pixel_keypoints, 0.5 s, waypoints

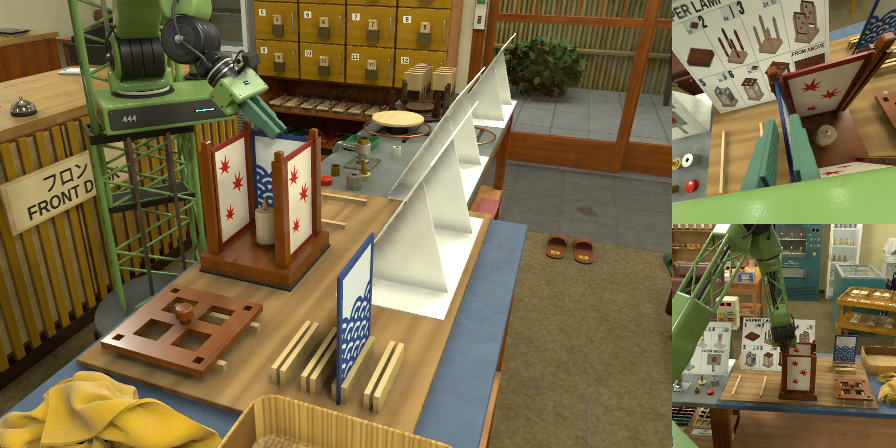R -104 -167 1091, 69 72 5, -37 41 -84, 16. Base. Camera 566, 1 -90 -43

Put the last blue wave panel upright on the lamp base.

R414254415463330406449337400 B500500500
